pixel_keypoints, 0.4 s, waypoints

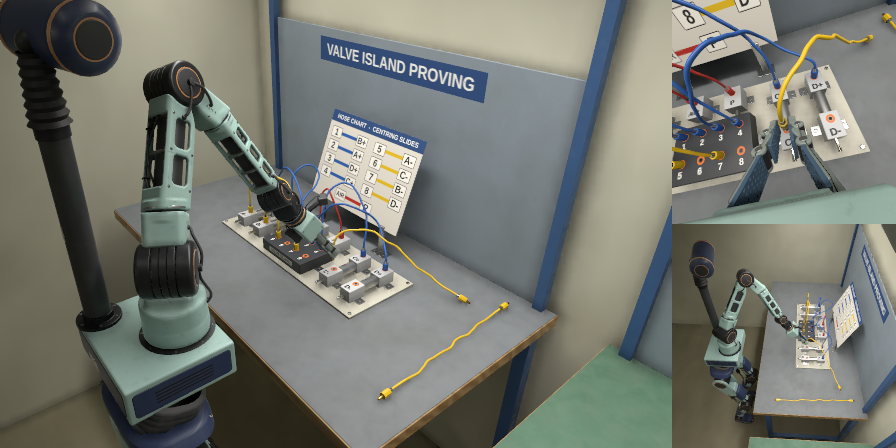R -18 72 1485, 47 50 73, 64 38 -67, 16. Base. Camera 899, 2 -88 -48

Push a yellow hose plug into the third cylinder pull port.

R472516509492543505497547512
